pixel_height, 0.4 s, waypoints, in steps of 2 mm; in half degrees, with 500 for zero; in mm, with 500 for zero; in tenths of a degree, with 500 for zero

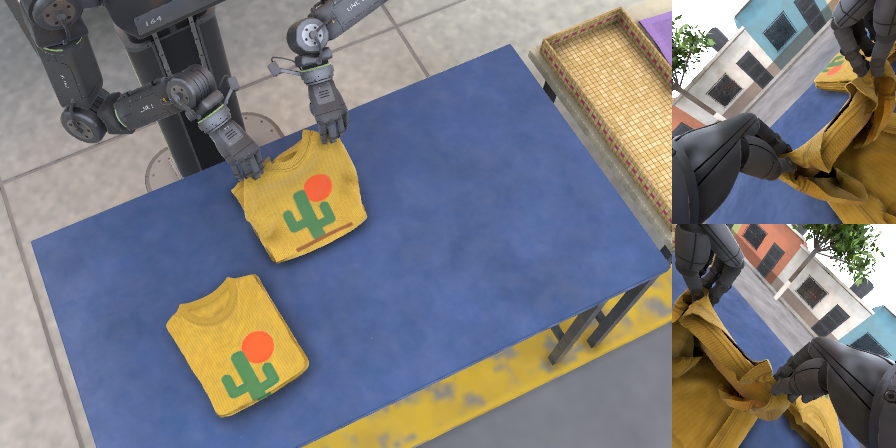R -210 1321 768, 20 96 -22, 65 -29 -70, 0, tips 13 33 106, 18 46 106, 2 46 107, -9 35 99, -23 40 92. L -71 1325 841, 8 97 -23, -30 24 92, 0, tips 12 -33 105, 19 -43 106, 4 -42 106, -11 -38 102, -23 -40 92. Base. Camera 2268, -4 90 44, 100 4 0

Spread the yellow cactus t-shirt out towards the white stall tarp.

R263177494494500494500t507549468i497472485m502483491l500500500 L337143490493499498501t507457470i495527484m500513492r500500500l500500500 B500500500
